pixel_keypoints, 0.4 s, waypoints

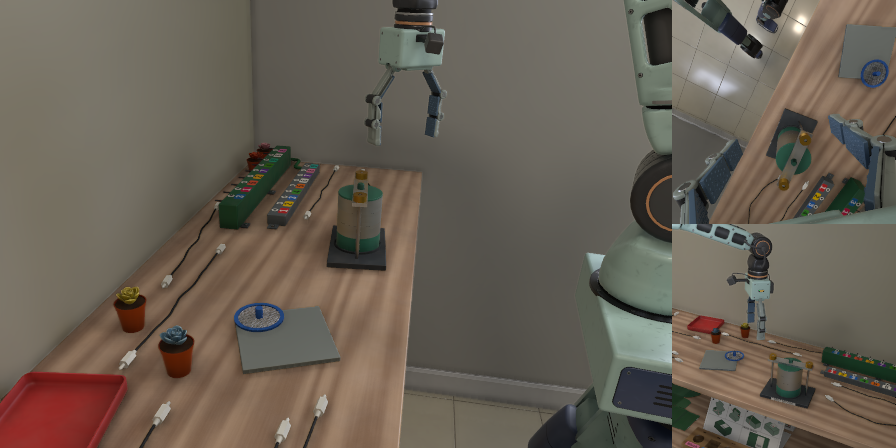R 122 -159 993, -3 92 40, -84 19 -51, 120. Base. Camera 1391, 3 -91 -40

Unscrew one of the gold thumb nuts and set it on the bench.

R550291536567387513523391558 B500500500
